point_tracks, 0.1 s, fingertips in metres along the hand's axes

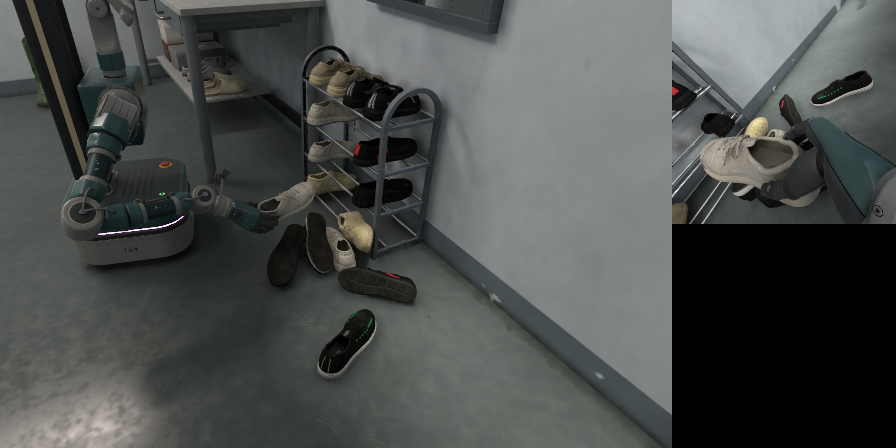R -218 -36 1475, 54 -2 84, 73 51 -45, 58, tips 20 5 126, 20 78 126, 3 79 128, -14 76 123, -30 78 110. Base. Camera 1057, 2 -82 -57
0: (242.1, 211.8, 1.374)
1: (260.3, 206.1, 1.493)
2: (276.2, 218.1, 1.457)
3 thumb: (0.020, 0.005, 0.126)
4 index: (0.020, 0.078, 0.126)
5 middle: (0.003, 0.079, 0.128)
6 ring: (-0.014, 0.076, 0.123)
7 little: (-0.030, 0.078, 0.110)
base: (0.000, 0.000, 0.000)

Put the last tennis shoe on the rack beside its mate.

0: (247.9, 193.4, 1.404)
1: (264.0, 190.8, 1.523)
2: (278.0, 198.6, 1.497)
3 thumb: (0.019, 0.044, 0.121)
4 index: (0.021, 0.061, 0.123)
5 middle: (0.004, 0.068, 0.126)
6 ring: (-0.013, 0.063, 0.120)
